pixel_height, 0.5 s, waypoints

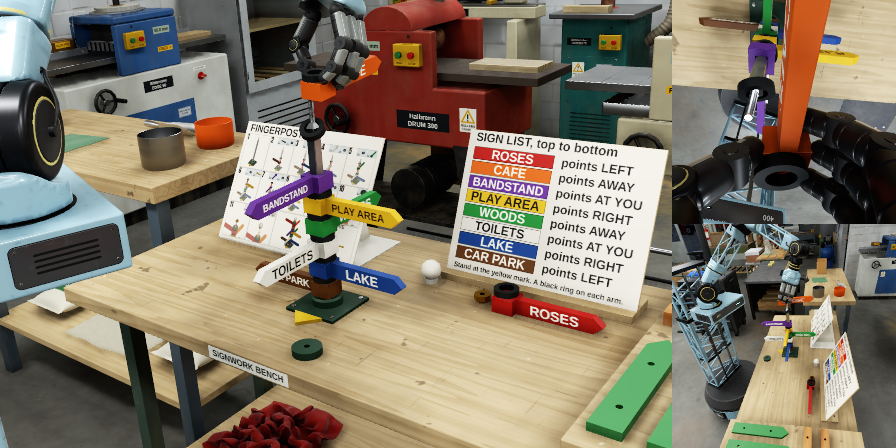R -41 244 1391, -18 94 -29, 81 -2 -58, 38, tips 0 -29 174, 30 18 177, 0 32 178, -30 26 177. Base. Camera 711, -3 36 93, 100 7 0

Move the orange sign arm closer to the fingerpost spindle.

R356118405498501499485t500524491i500488496m500479493r500490497 B500500500
